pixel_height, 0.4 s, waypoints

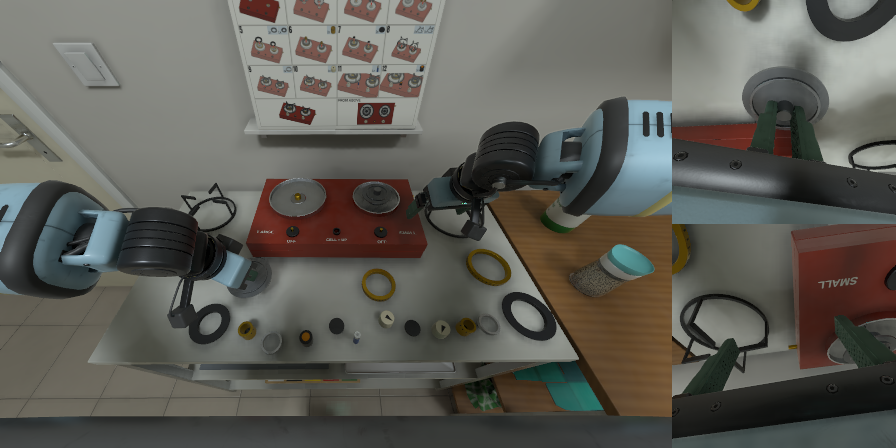R 224 374 353, -4 92 39, -99 0 -11, 106. L -184 423 225, 13 94 31, -92 0 39, 17. Base. Head 0 50. Camera 481, 0 76 64, 100 0 0

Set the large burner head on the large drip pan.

R474234083503491501500 L243243134500491500483 B500500500 E500499
